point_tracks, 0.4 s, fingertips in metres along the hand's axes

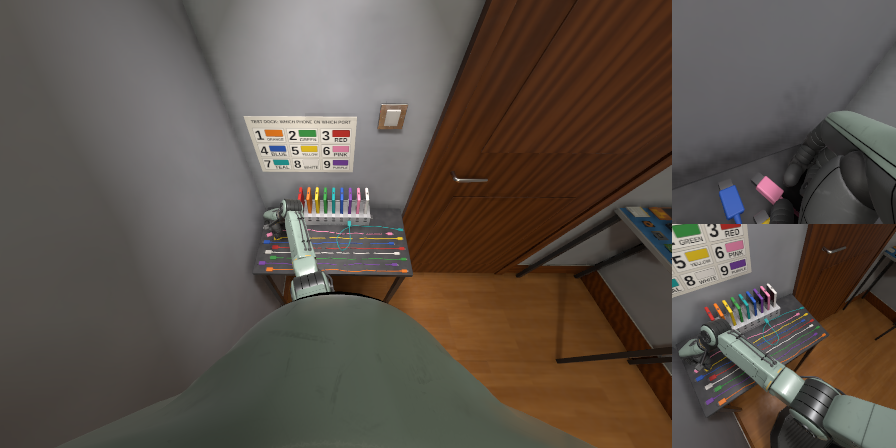R -288 43 1029, -15 72 68, -61 -60 51, 7, tips 23 38 127, 23 76 131, 8 52 90, -13 49 80. Base. Camera 1644, 0 -58 -82
0: (271.2, 212.6, 0.948)
1: (273.8, 234.2, 1.022)
2: (271.0, 230.5, 1.036)
3 thumb: (0.023, 0.038, 0.127)
4 index: (0.023, 0.076, 0.131)
5 middle: (0.008, 0.052, 0.090)
6 ring: (-0.013, 0.049, 0.080)
base: (0.000, 0.000, 0.000)

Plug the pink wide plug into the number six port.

0: (271.5, 213.7, 0.951)
1: (273.6, 234.6, 1.027)
2: (271.6, 231.9, 1.037)
3 thumb: (0.023, 0.043, 0.129)
4 index: (0.025, 0.067, 0.131)
5 middle: (0.008, 0.053, 0.090)
6 ring: (-0.013, 0.049, 0.079)
